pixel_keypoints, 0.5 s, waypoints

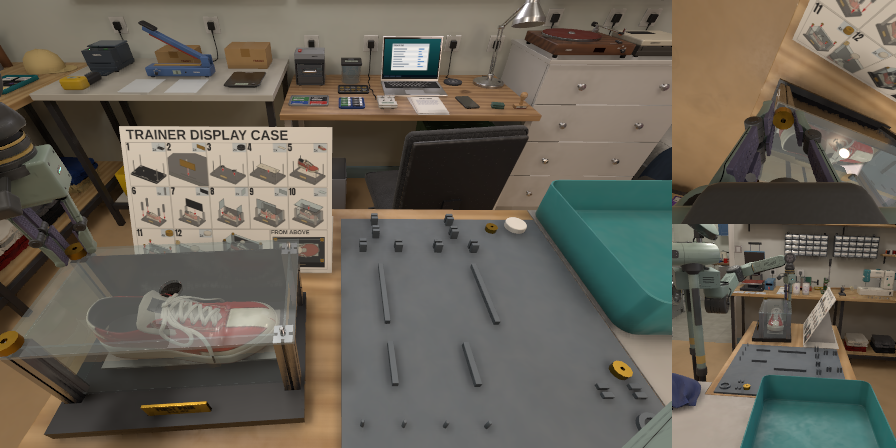R -399 32 480, 1 75 66, 90 -29 32, 24. Base. Head -29 41. Camera 534, 0 -75 -66

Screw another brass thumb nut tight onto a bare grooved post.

R185430500216540494259521505 B500500500
